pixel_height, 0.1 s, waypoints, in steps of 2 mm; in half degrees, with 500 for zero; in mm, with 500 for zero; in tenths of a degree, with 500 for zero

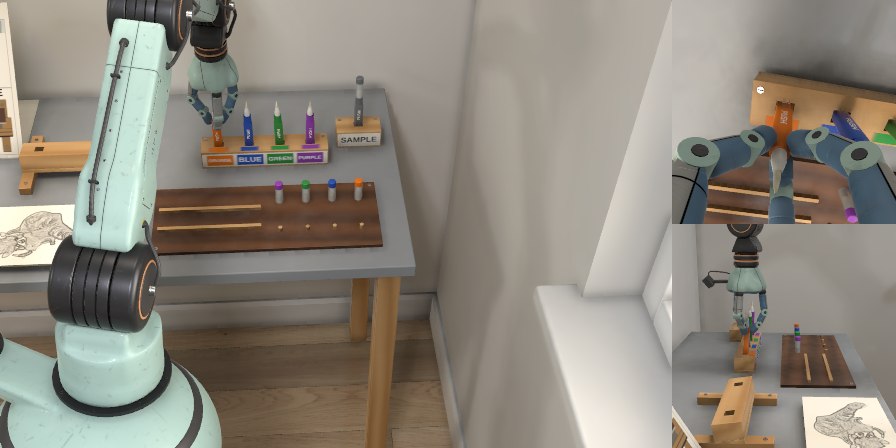R -214 1108 1410, -1 100 0, 96 1 -28, 9, tips 0 -15 147, 8 6 146, -11 4 146. Base. Camera 2015, 1 70 71, 100 -1 0

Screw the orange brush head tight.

R216117453500501500491t500513494i493491495m511491493 B500500500
